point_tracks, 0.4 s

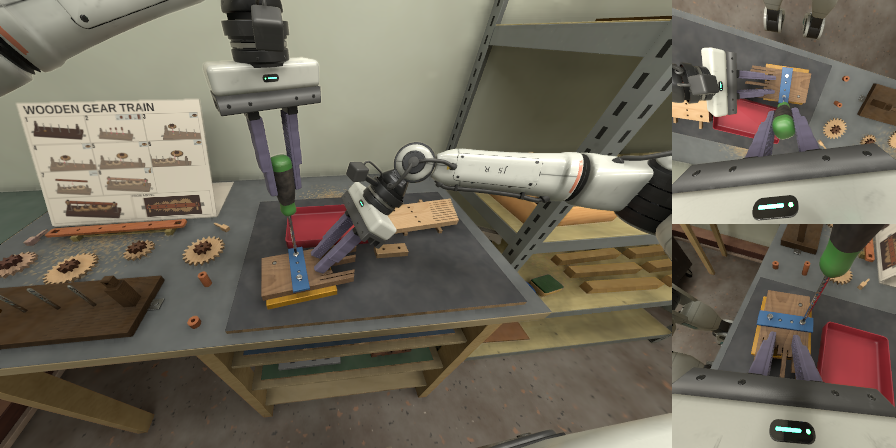R -33 74 470, -63 67 38, -24 -64 73, 30. L -87 -68 374, 0 76 65, -87 33 -38, 31. Base. Camera 425, 0 -76 -65
0: (357.7, 219.4, 0.424)
1: (321.5, 267.7, 0.451)
2: (317.0, 249.7, 0.488)
10: (268.8, 102.8, 0.296)
11: (267.9, 186.4, 0.364)
12: (296.9, 178.6, 0.383)
base: (0.000, 0.000, 0.000)

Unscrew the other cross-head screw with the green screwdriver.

0: (356.9, 223.1, 0.430)
1: (321.8, 270.8, 0.458)
2: (317.4, 252.8, 0.494)
10: (270.2, 109.3, 0.302)
11: (277.7, 186.2, 0.380)
12: (289.5, 186.2, 0.380)
